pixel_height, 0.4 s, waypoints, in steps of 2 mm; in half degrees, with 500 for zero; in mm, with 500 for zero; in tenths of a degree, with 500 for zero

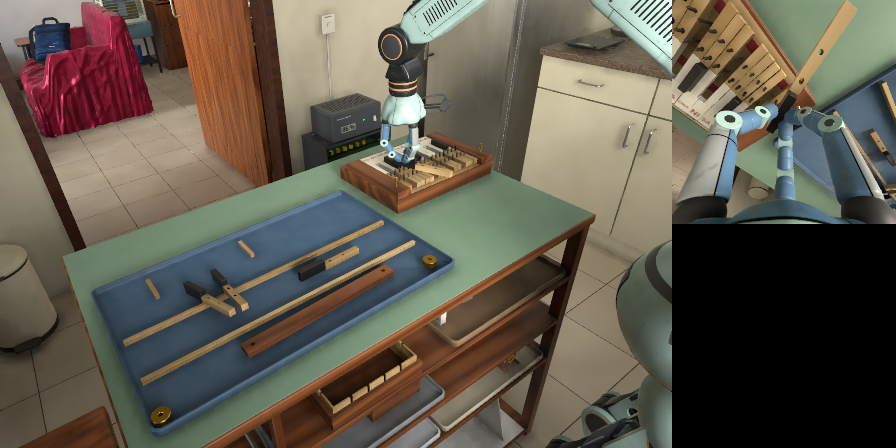R 130 473 994, 4 100 2, -56 4 -83, 7, tips 0 -17 147, 6 6 145, -7 6 144. Base. Camera 1415, -3 55 84, 100 5 0

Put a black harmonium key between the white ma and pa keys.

R414136471502532499493t500512495i494493495m505494496 B500500500
